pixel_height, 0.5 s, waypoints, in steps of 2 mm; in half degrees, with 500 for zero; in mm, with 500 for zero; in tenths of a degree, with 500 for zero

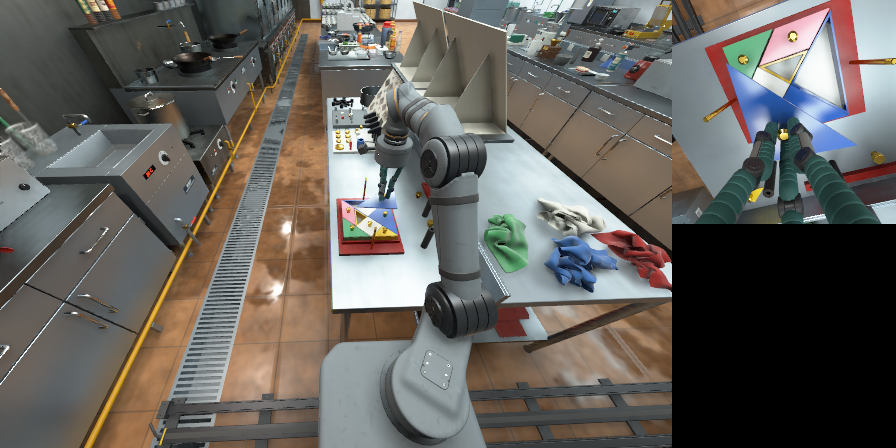R 163 511 587, -1 100 -2, -45 1 89, 15. Base. Camera 1512, 0 75 66, 100 0 0

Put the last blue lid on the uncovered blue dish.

R366195459502578500492 B500500500
